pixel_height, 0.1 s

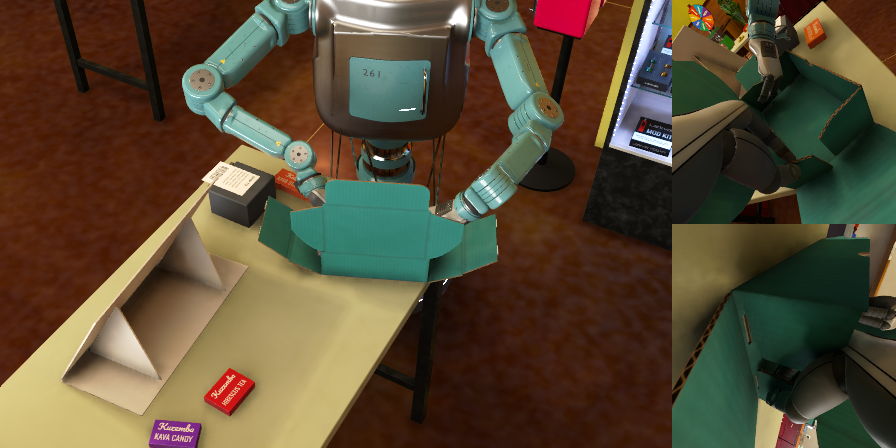R -28 1355 1263, -23 60 -77, 97 9 -21, 0, tips 15 34 123, 20 46 123, 3 47 124. L 202 1308 1242, 0 100 -1, 99 0 -14, 0, tips 15 -37 124, 17 -54 125, 6 -45 62. Base. Camera 1385, 0 71 71, 100 1 0

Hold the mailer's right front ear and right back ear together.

R325253024500501500500t503523491i499486492m503491496 L439232110500500500513t500512500i498486500m500502503 B500500500
